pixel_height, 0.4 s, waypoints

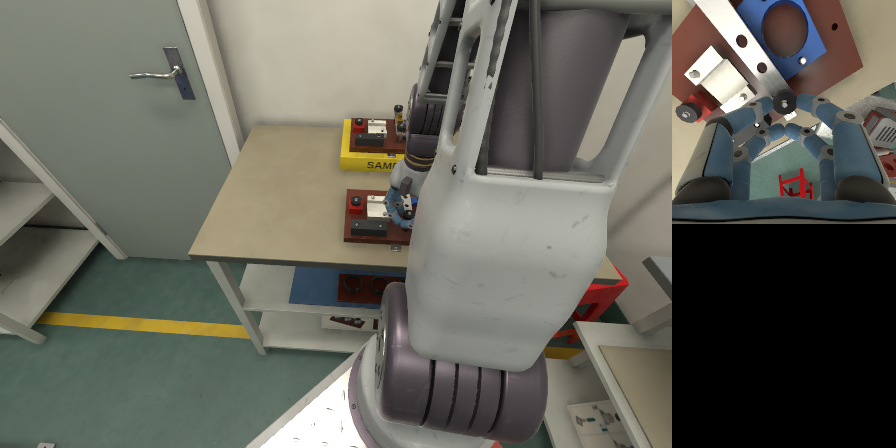R 156 469 448, 0 100 1, 78 1 -62, 24, tips 16 -19 147, 18 21 148, -18 7 143, -18 -6 143. Base. Camera 543, 0 74 67, 100 0 0

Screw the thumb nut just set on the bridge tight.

R405215079500501500512t502493499i500506499m500511501r500488501 B500500500
